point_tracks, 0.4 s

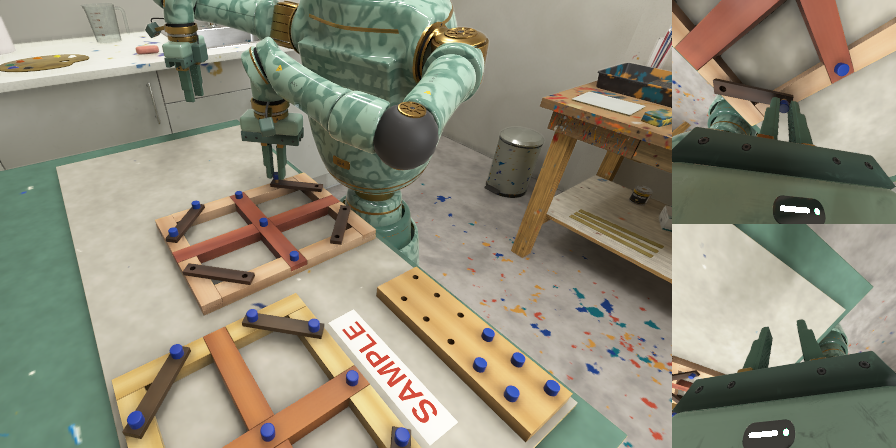R -343 -316 938, -2 80 60, 18 -59 79, 36. L -123 -107 797, -2 80 60, -99 -12 12, 13. Base. Camera 454, 1 -80 -60
0: (182.5, 38.8, 0.866)
1: (187.7, 96.4, 0.916)
2: (198.4, 88.9, 0.960)
10: (270.4, 114.5, 0.725)
11: (267.2, 170.1, 0.799)
12: (283.0, 171.8, 0.795)
base: (0.000, 0.000, 0.000)

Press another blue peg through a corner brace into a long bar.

0: (182.3, 38.9, 0.866)
1: (187.6, 96.5, 0.916)
2: (198.4, 89.1, 0.960)
10: (270.9, 119.0, 0.729)
11: (270.8, 174.3, 0.802)
12: (280.2, 175.3, 0.800)
